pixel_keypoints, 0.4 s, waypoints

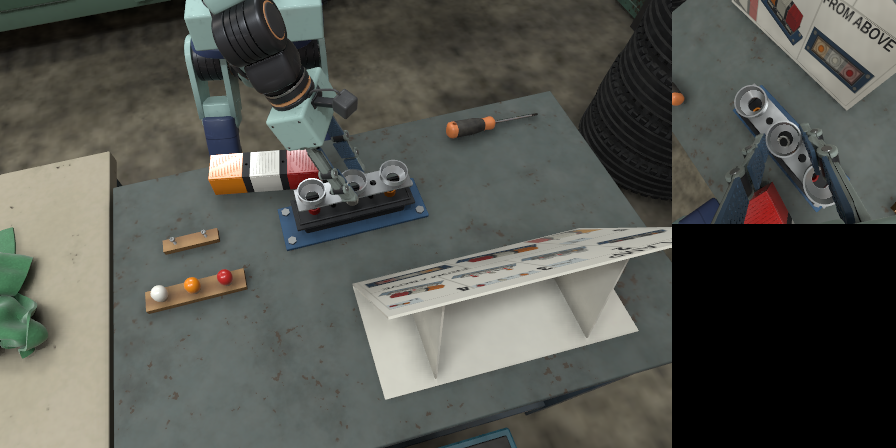R 22 -77 728, 44 53 72, -24 85 -48, 46. Camera 720, -4 -50 -86

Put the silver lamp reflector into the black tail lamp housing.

R478355524516409518508449525
